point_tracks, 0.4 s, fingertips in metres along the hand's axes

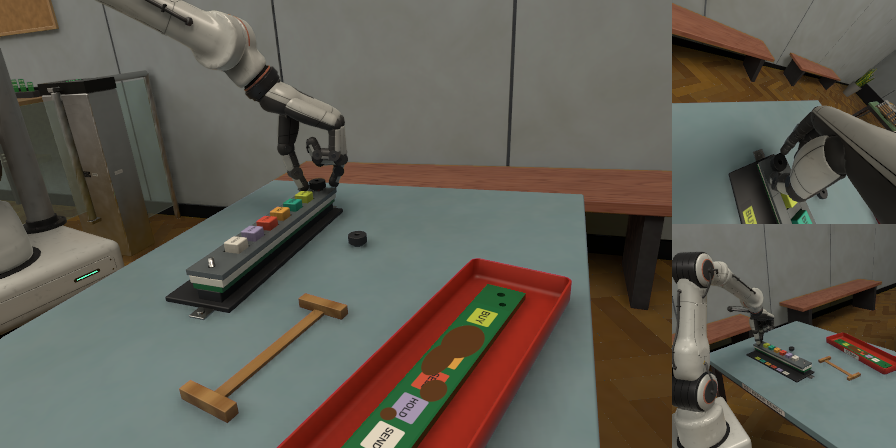R -36 -84 918, 9 92 37, 96 -17 20, 20, tips 21 39 177, 21 99 178, 9 62 106, -14 57 94, -30 56 85. Base. Camera 1182, -9 -92 -37
0: (309.7, 115.2, 0.874)
1: (306.0, 180.3, 0.914)
2: (326.5, 177.1, 0.922)
3 thumb: (0.021, 0.039, 0.177)
4 index: (0.021, 0.099, 0.178)
5 middle: (0.009, 0.062, 0.106)
6 ring: (-0.014, 0.057, 0.094)
7 little: (-0.030, 0.056, 0.085)
base: (0.000, 0.000, 0.000)

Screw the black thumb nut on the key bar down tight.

0: (309.7, 115.2, 0.874)
1: (308.1, 180.0, 0.915)
2: (324.4, 177.5, 0.921)
3 thumb: (0.022, 0.048, 0.175)
4 index: (0.022, 0.092, 0.177)
5 middle: (0.009, 0.062, 0.103)
6 ring: (-0.014, 0.057, 0.092)
7 little: (-0.030, 0.056, 0.083)
